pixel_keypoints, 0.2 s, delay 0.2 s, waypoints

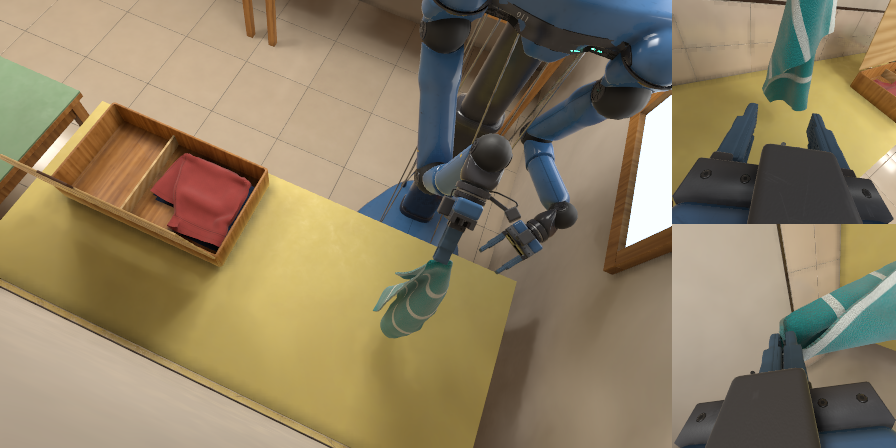R 214 65 855, -39 91 15, 14 -11 98, 6. L 426 96 1154, -84 54 3, -51 -81 29, 61. Base. Camera 1403, 9 -38 -92

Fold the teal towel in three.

R630466502605549498603545505 L691516499645533500663569500 B500500500
